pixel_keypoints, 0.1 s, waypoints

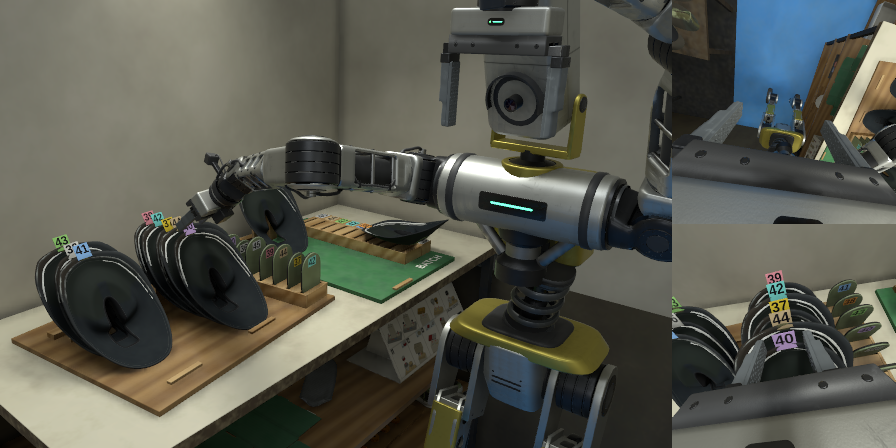R -323 -5 1315, -66 45 60, 54 -26 80, 52. L 183 -118 669, -1 95 31, -78 -21 60, 110. Base. Camera 628, 1 -95 -31

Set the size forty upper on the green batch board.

R382460504341504504365492504 L669178499 B501500500
